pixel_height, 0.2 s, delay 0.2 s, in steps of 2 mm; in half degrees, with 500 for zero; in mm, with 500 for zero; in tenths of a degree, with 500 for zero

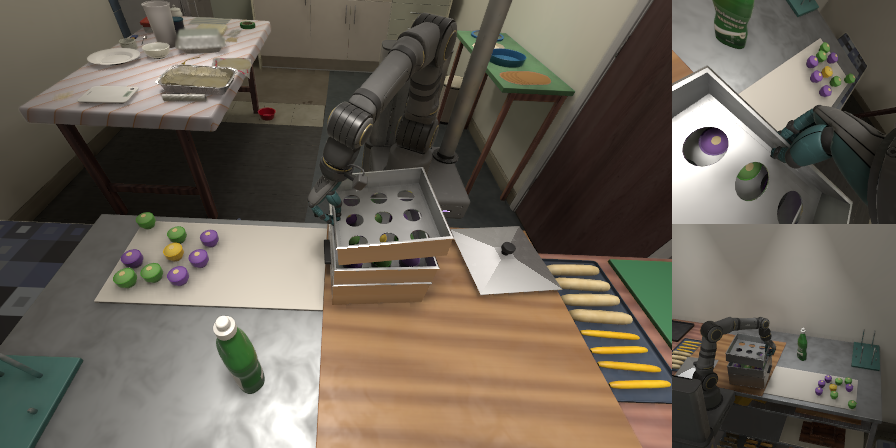R 17 483 472, 41 91 2, -91 41 -3, 0, tips 13 34 104, 20 44 106, 5 45 105. Base. Camera 1554, 3 73 68, 100 -4 0

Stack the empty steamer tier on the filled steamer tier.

R331222528501501493500t506534480i494481489m498482488
